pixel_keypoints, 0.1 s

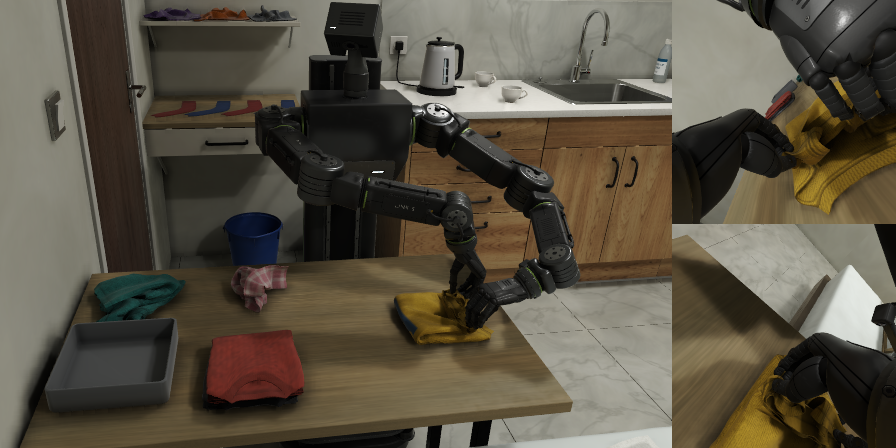R 271 148 1332, -38 86 35, 92 30 25, 3, tips 12 32 104, 18 48 105, 3 48 105, -10 47 102, -23 48 92. L 286 198 1223, -44 85 29, 87 32 36, 4, tips 12 -32 104, 17 -49 106, 3 -49 105, -10 -46 102, -23 -49 92. Base. Camera 1489, 2 -91 -42

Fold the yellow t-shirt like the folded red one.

R642527499612592498626599500t500492501i499505500m500505500r500507500l499507500 L666568499643643501630637498t501508501i500497499m500496500r500493500l500494500 B500500500
